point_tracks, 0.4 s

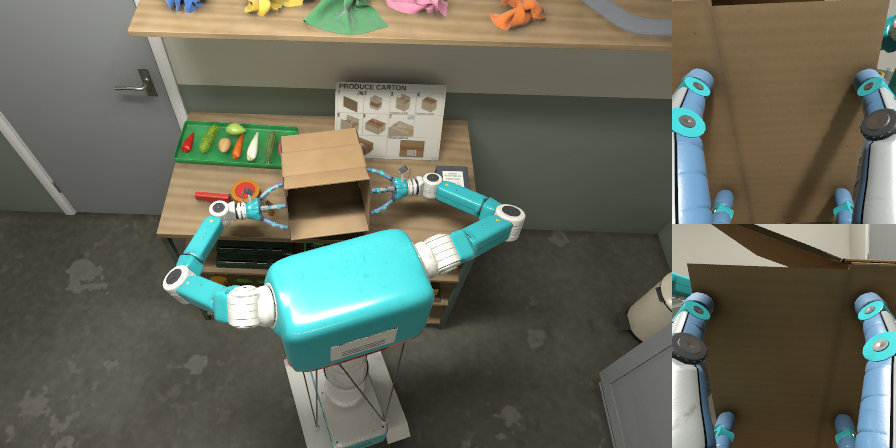R 120 -113 1795, -99 9 -7, -8 -2 100, 126, tips 0 -73 123, 73 0 123, 0 75 122, -72 0 123. L -182 -61 1796, 99 -12 8, 9 3 -100, 126, tips 0 73 123, 73 0 123, 0 -75 123, -73 0 123. Base. Camera 1642, 0 -54 -84
0: (404.3, 187.1, 1.804)
1: (373.1, 189.3, 1.723)
2: (367.0, 190.9, 1.868)
3: (0.000, -0.073, 0.123)
4: (0.073, 0.000, 0.123)
5: (0.000, 0.075, 0.122)
6: (-0.072, 0.000, 0.123)
10: (247.1, 209.4, 1.786)
11: (281.8, 205.0, 1.724)
12: (282.5, 205.3, 1.869)
13: (0.000, 0.073, 0.123)
14: (0.073, 0.000, 0.123)
15: (0.000, -0.075, 0.123)
16: (-0.073, 0.000, 0.123)
base: (0.000, 0.000, 0.000)

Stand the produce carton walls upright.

0: (408.5, 157.0, 1.755)
1: (376.0, 150.1, 1.678)
2: (371.6, 172.9, 1.804)
4: (0.071, 0.000, 0.124)
5: (0.000, 0.070, 0.124)
6: (-0.073, 0.000, 0.124)
10: (248.5, 189.5, 1.711)
11: (283.3, 171.9, 1.658)
12: (286.2, 193.9, 1.789)
13: (0.000, 0.072, 0.123)
14: (0.072, 0.000, 0.124)
15: (0.000, -0.071, 0.124)
16: (-0.073, 0.000, 0.124)
